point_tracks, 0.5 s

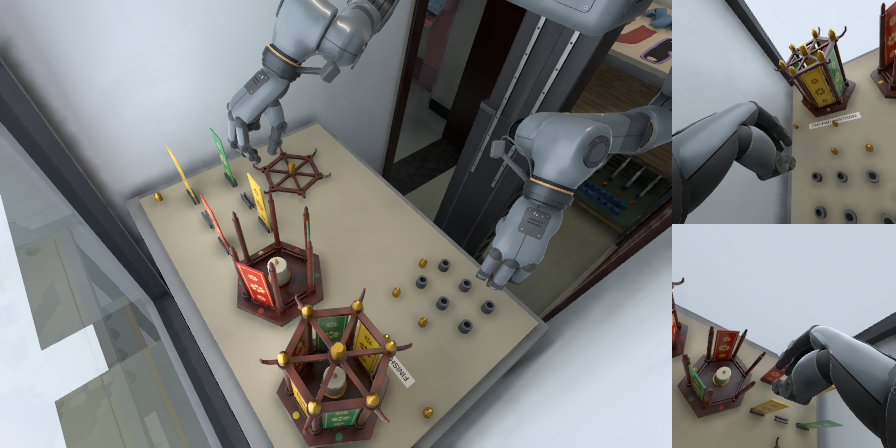R -129 -130 636, 1 64 77, -89 36 -29, 15, tips 17 31 123, 25 63 125, 6 62 124, -13 40 66. L 258 74 601, -4 60 80, 47 -70 54, 13, tips 16 -32 123, 25 -62 124, 6 -62 125, -13 -40 66. Base. Camera 748, 4 -61 -79
0: (249.2, 86.4, 0.544)
1: (271.4, 146.8, 0.641)
2: (252.7, 152.8, 0.631)
3: (0.017, 0.031, 0.123)
4: (0.025, 0.063, 0.125)
5: (0.006, 0.062, 0.124)
6: (-0.013, 0.040, 0.066)
10: (521.5, 224.2, 0.505)
11: (491.3, 259.4, 0.610)
12: (486.6, 274.7, 0.592)
13: (0.016, -0.032, 0.123)
14: (0.025, -0.062, 0.124)
15: (0.006, -0.062, 0.125)
16: (-0.013, -0.040, 0.066)
base: (0.000, 0.000, 0.000)

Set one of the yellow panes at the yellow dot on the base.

0: (233.6, 38.0, 0.540)
1: (250.1, 106.6, 0.638)
2: (231.9, 111.8, 0.622)
3: (0.016, 0.031, 0.123)
4: (0.025, 0.062, 0.125)
10: (521.7, 224.3, 0.505)
11: (491.5, 259.6, 0.610)
12: (486.8, 274.9, 0.592)
13: (0.017, -0.032, 0.123)
14: (0.025, -0.061, 0.124)
15: (0.006, -0.062, 0.124)
16: (-0.013, -0.040, 0.067)
